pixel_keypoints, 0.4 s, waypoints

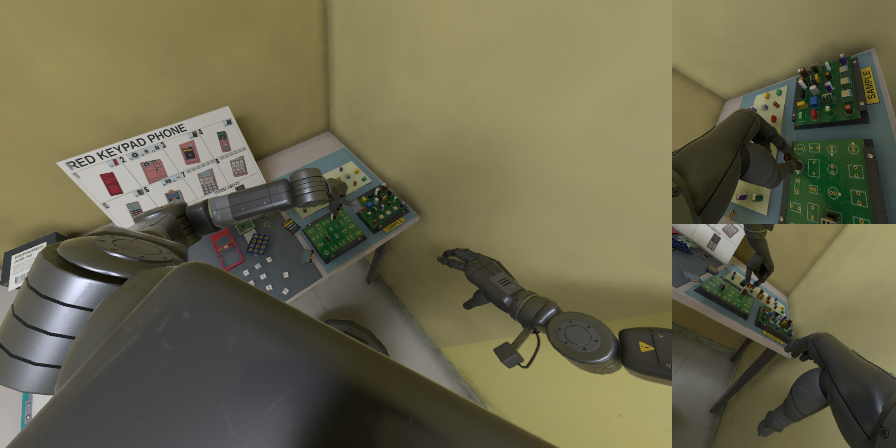R 281 135 527, -11 28 95, -37 -90 22, 96, tips 15 -12 123, 21 106 124, 4 106 125, -13 107 122, -28 104 102. L 3 -46 679, 1 53 85, -43 77 -47, 0, tips 15 -34 124, 17 -56 126, 6 -44 64, -10 -41 57, -22 -41 52. Base. Head 26 57. Camera 1424, 0 -53 -85

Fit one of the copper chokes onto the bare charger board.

R658581500 L509465500507504503509499497t501489497i501512496m500499499r499498499l500499499 B500500500
